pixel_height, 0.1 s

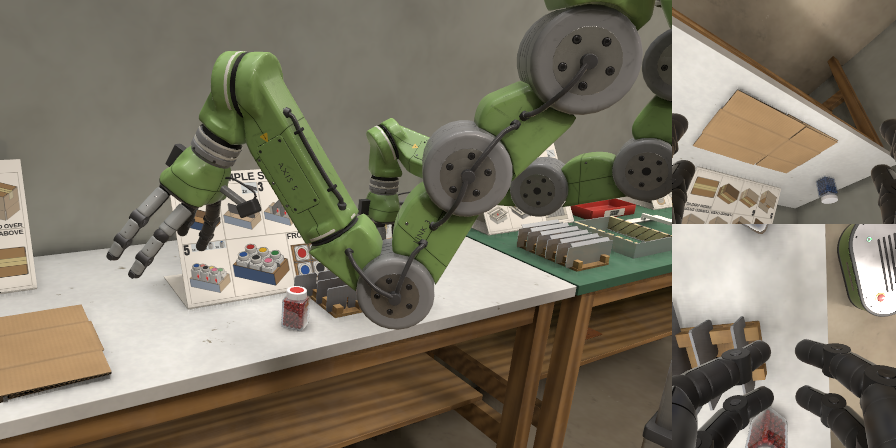R 118 455 1205, 0 100 0, 45 0 -89, 16, tips 18 -16 147, 18 16 147, -18 16 146, -18 -16 146. L -215 292 772, -45 89 9, -35 -8 -93, 126, tips 18 74 147, 18 -74 147, -18 -74 147, -18 74 147. Base. Camera 594, 2 30 95, 100 -7 0

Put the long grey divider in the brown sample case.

R376258140500500500501t500500500i500500500m500500500r500500500 L162246303500500500500 B506497502
